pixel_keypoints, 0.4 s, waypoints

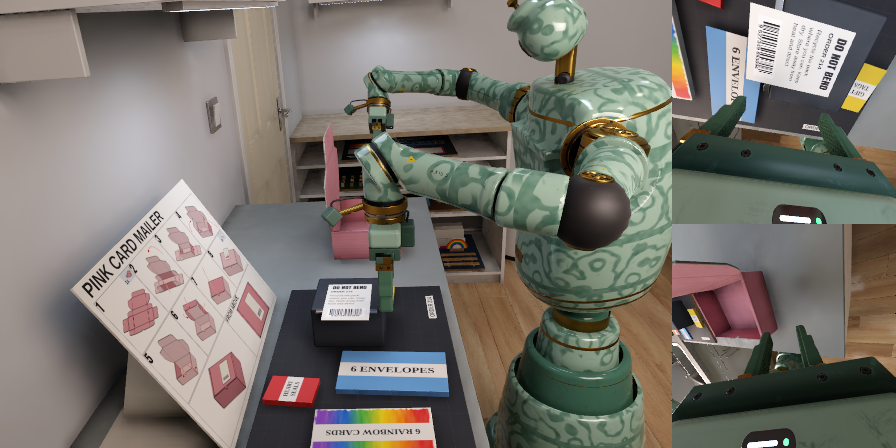R 112 -194 1508, -5 99 -9, 10 9 99, 34. L 83 103 885, 6 93 37, 11 -37 92, 100. Base. Camera 546, -7 -92 -37

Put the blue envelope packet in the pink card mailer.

R541333500539392500539398500 L556529385558606404557678380 B500500500
